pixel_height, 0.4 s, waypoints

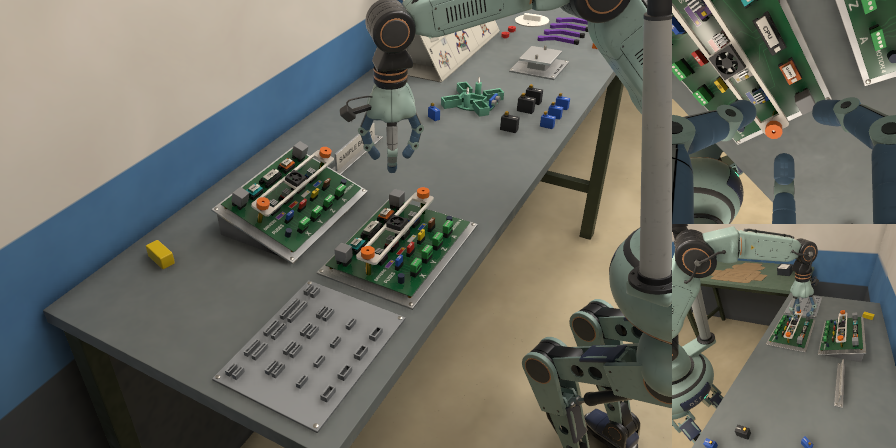R 67 663 1126, 0 100 0, 3 0 100, 50, tips 0 -33 147, 29 17 147, -29 17 146. Base. Camera 820, -3 59 81, 100 6 0

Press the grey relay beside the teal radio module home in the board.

done
